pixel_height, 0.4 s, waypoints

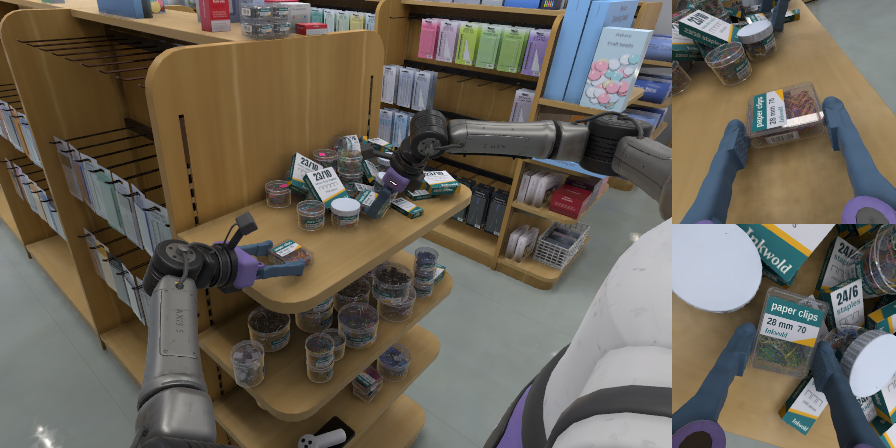R 107 433 856, -33 86 38, 44 -21 87, 53. L -87 448 650, 64 34 69, 73 0 -68, 71. Camera 470, 1 50 87, 100 -3 0

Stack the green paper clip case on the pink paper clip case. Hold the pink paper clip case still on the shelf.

R382171109500500500497 L279257022500500500498
